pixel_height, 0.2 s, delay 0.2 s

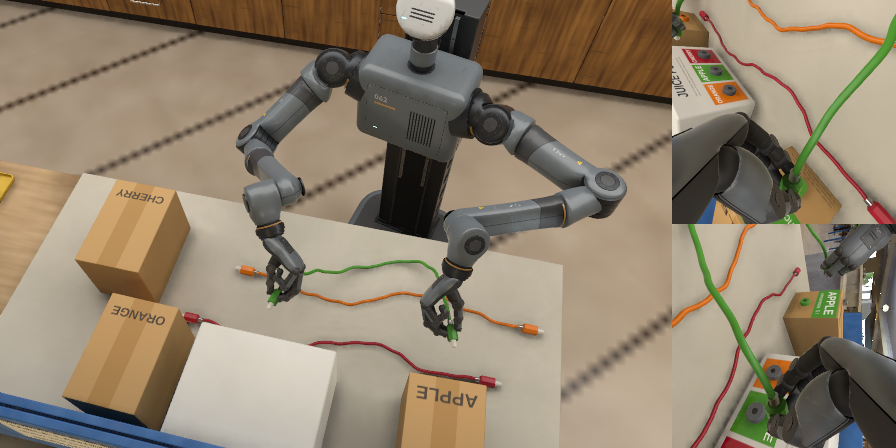R -131 1202 578, -34 72 -60, 91 8 -41, 14, tips 15 30 124, 25 62 125, 6 60 125, -13 42 57. L 253 1206 494, 35 66 -66, 90 -43 5, 14, tips 16 -30 124, 25 -62 126, 6 -60 125, -13 -42 57. Base. Camera 1359, 0 84 54, 100 0 0

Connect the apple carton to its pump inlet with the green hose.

R290312090500476502486t506530489i499483493m500484491r500501499 L437342083500527495486t505471489i499518493m500516492r500500500 B500500500
